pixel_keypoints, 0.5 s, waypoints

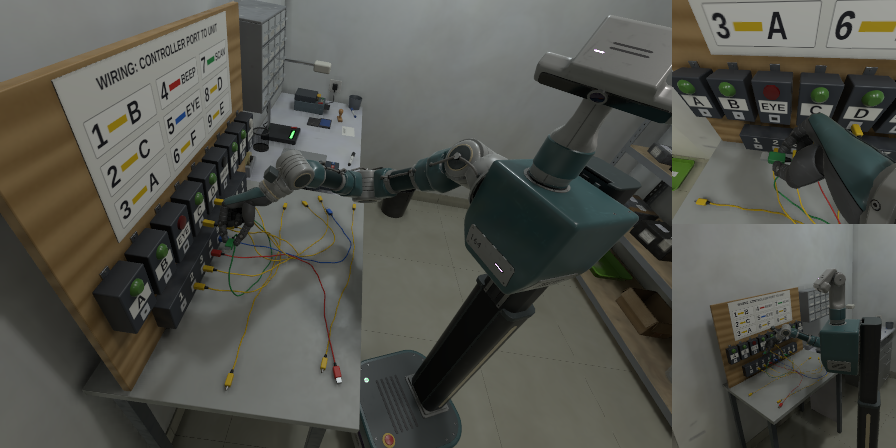R -247 35 753, -26 96 7, -96 -27 10, 5, tips 15 32 124, 16 59 125, 7 45 62, -10 43 56, -22 42 51. Base. Camera 1562, 15 -75 -65

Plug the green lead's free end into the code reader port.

R436395640416454652413448658t501513495i502487496m500500500r500500500l500500500 B500500500
